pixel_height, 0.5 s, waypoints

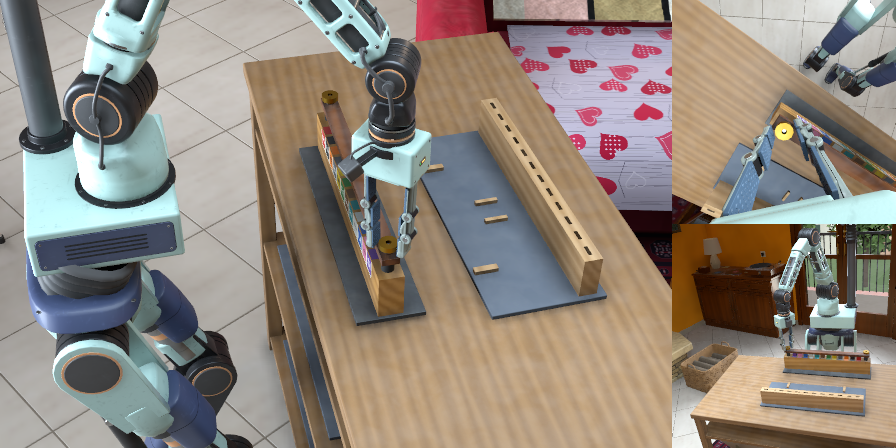R 65 1021 1214, 0 100 0, -87 0 49, 37. Base. Camera 1169, -1 63 77, 100 1 0

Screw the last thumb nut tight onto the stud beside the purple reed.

R388236148500500500463
